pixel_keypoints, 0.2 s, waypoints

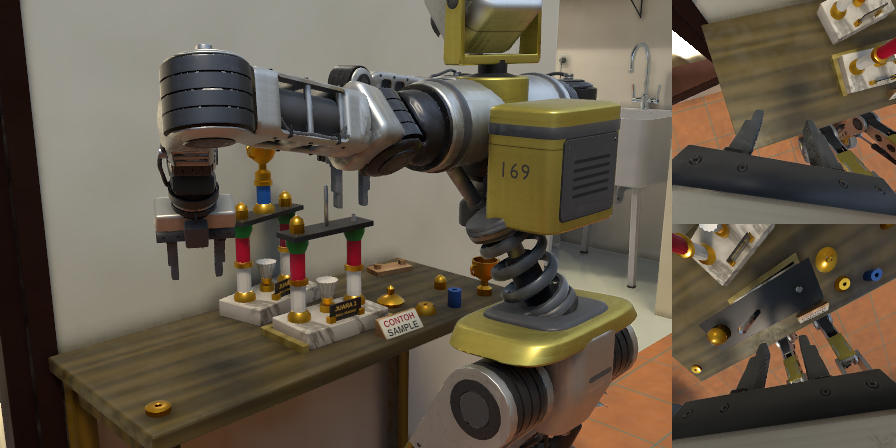R 27 -44 1335, 1 97 24, 91 -11 40, 39. L -210 67 1111, -9 78 62, 97 -7 22, 54. Base. Camera 532, -1 -97 -24

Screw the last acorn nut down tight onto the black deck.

R539372523525471521552466523 L358469500385561500336566500 B500500500
